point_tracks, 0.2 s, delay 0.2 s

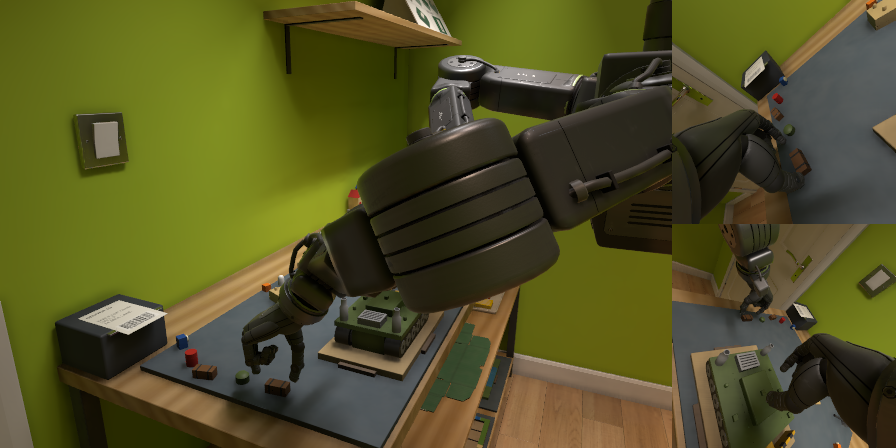R 88 66 763, -4 97 26, -99 0 -14, 19, tips 13 17 104, 12 61 105, 6 37 61, -9 33 54, -18 33 49. L -85 202 650, 2 96 27, 94 7 -32, 29, tips 13 -11 104, 12 -68 105, 5 -36 62, -9 -34 56, -18 -33 50. Base. Camera 411, -2 -96 -27
0: (394.9, 191.2, 0.732)
1: (401.1, 263.9, 0.766)
2: (377.8, 264.1, 0.760)
3: (0.013, 0.017, 0.104)
4: (0.012, 0.061, 0.105)
5: (0.006, 0.037, 0.061)
6: (-0.009, 0.033, 0.054)
7: (-0.018, 0.033, 0.049)
10: (268.8, 288.8, 0.617)
11: (289.7, 372.3, 0.642)
12: (258.0, 366.1, 0.658)
13: (0.013, -0.011, 0.104)
14: (0.012, -0.068, 0.105)
15: (0.005, -0.036, 0.062)
16: (-0.009, -0.034, 0.056)
17: (-0.018, -0.033, 0.050)
base: (0.000, 0.000, 0.000)

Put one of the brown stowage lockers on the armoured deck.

0: (382.6, 145.2, 0.814)
1: (392.5, 212.7, 0.844)
2: (371.3, 212.4, 0.848)
5: (0.006, 0.036, 0.061)
6: (-0.009, 0.034, 0.055)
10: (269.1, 288.8, 0.617)
11: (289.9, 372.3, 0.642)
12: (258.3, 366.2, 0.658)
13: (0.012, -0.011, 0.104)
16: (-0.009, -0.033, 0.056)
